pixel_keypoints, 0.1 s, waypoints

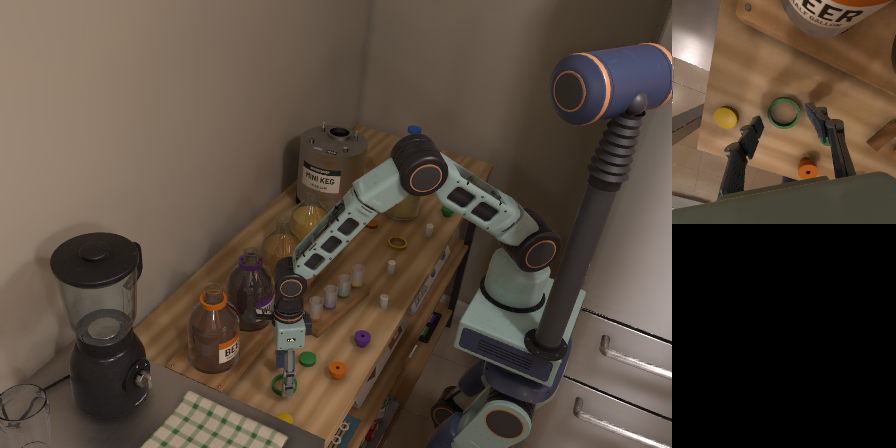R -117 341 1579, -8 83 56, -22 -56 80, 76. Base. Camera 1219, 9 -82 -56

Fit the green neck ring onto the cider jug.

R450671505451752505445706505 B500500500
